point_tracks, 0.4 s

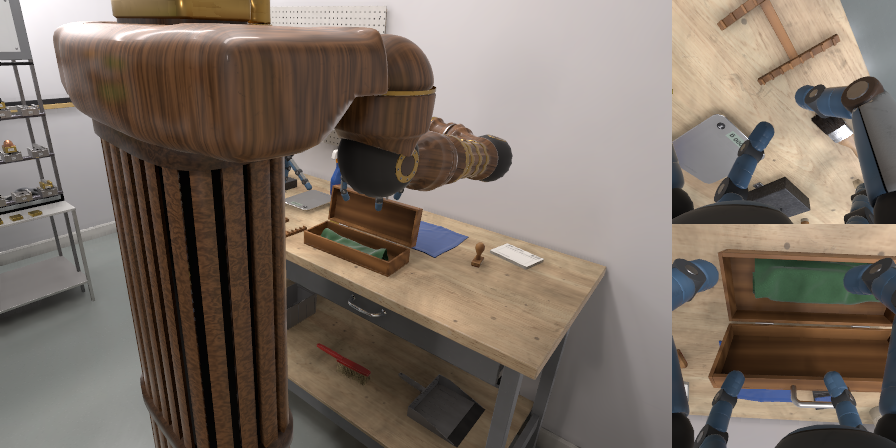R 116 -92 1435, -3 92 40, -15 -40 91, 153, tips 0 -89 179, 83 0 179, 0 83 179, -82 0 179. L -226 -154 1709, -4 92 40, -50 33 -80, 38, tips 0 29 179, 146 0 158, 0 -29 179, -145 0 159. Base. Camera 724, 3 -92 -40
0: (373.4, 158.1, 1.388)
1: (377.4, 203.9, 1.357)
2: (365.3, 185.8, 1.513)
3: (0.000, -0.089, 0.179)
4: (0.083, 0.000, 0.179)
5: (0.000, 0.083, 0.179)
6: (-0.082, 0.000, 0.179)
10: (275.6, 152.5, 1.661)
11: (271.6, 185.0, 1.686)
12: (280.6, 181.1, 1.732)
13: (0.000, 0.029, 0.179)
14: (0.146, 0.000, 0.158)
15: (0.000, -0.029, 0.179)
16: (-0.145, 0.000, 0.159)
base: (0.000, 0.000, 0.000)

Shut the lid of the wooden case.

0: (375.0, 147.4, 1.407)
1: (386.2, 189.8, 1.401)
2: (360.1, 177.6, 1.509)
3: (0.000, -0.075, 0.179)
4: (0.064, 0.000, 0.179)
5: (0.000, 0.064, 0.179)
6: (-0.062, 0.000, 0.179)
10: (275.7, 152.4, 1.662)
11: (271.6, 185.0, 1.686)
12: (280.7, 181.1, 1.733)
16: (-0.146, 0.000, 0.158)
